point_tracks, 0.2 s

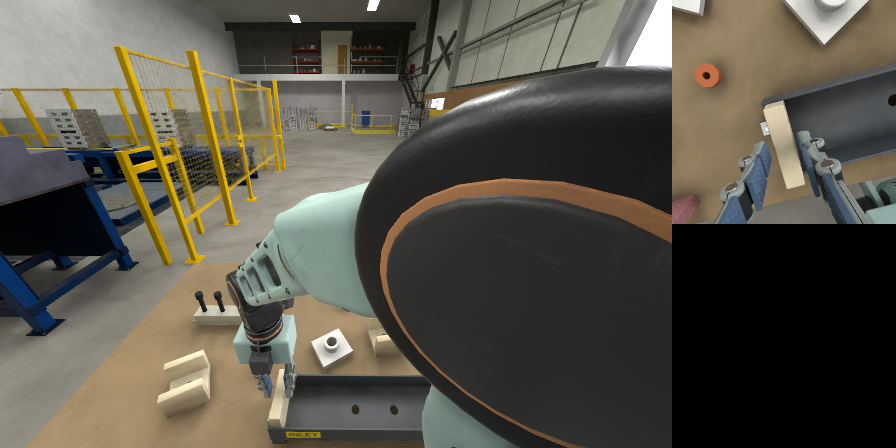R -123 346 478, 2 90 44, 100 -1 -1, 34. Base. Camera 651, 0 -89 -46
0: (269.0, 348.9, 0.425)
1: (264.7, 385.4, 0.478)
2: (289.8, 385.3, 0.478)
base: (0.000, 0.000, 0.000)

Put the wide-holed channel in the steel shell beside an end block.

0: (275.9, 333.6, 0.421)
1: (261.5, 371.8, 0.475)
2: (305.5, 372.3, 0.473)
